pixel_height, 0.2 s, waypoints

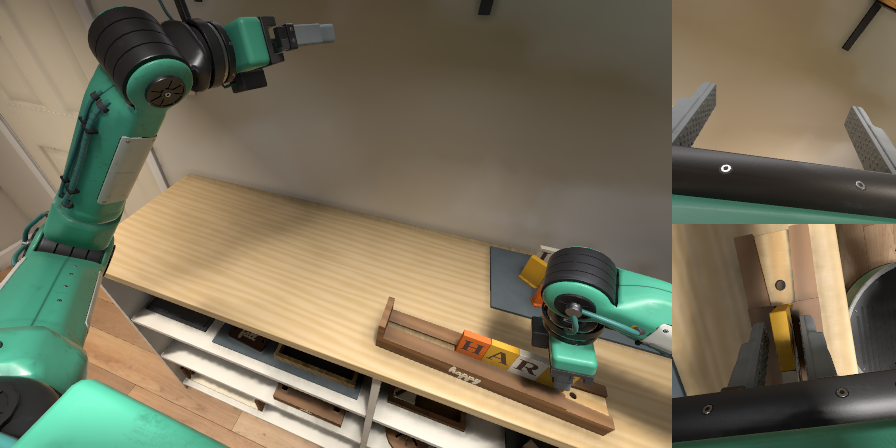R 365 508 215, 29 95 -13, -40 0 -92, 27. L -57 95 496, 66 7 75, 73 -32 -61, 110. Base. Camera 588, 0 66 75, 100 0 0

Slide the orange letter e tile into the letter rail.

R564358108500500500500 L295044494500500500500 B500500500
